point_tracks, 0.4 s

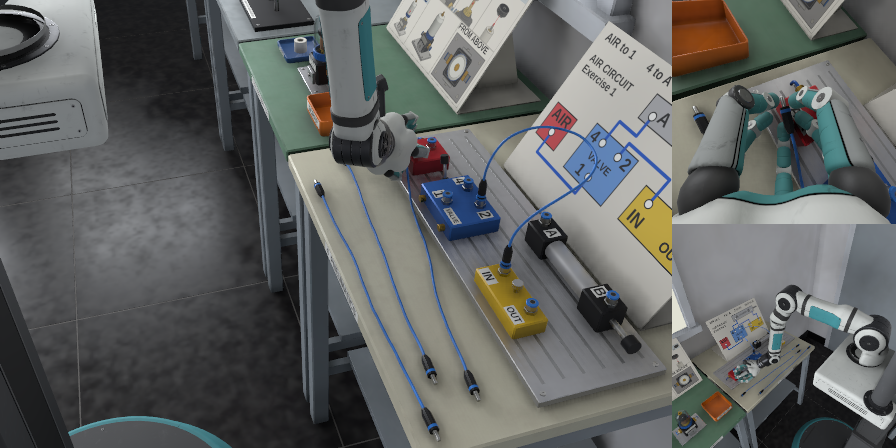R 115 -141 1299, 33 -8 94, 59 80 -13, 29, tips 0 -23 146, 21 -7 146, 14 17 146, -14 19 147, -22 -7 147. Base. Camera 771, 0 -77 -64
0: (381.5, 142.6, 1.186)
1: (391.1, 133.2, 1.302)
2: (407.7, 154.8, 1.295)
3: (0.000, -0.023, 0.146)
4: (0.021, -0.007, 0.146)
5: (0.014, 0.017, 0.146)
6: (-0.014, 0.019, 0.147)
7: (-0.022, -0.007, 0.147)
base: (0.000, 0.000, 0.000)

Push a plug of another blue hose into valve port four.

0: (382.3, 144.1, 1.182)
1: (391.6, 134.4, 1.299)
2: (408.6, 156.5, 1.292)
3: (0.000, -0.021, 0.146)
4: (0.020, -0.006, 0.146)
5: (0.012, 0.019, 0.147)
6: (-0.013, 0.018, 0.147)
7: (-0.020, -0.007, 0.147)
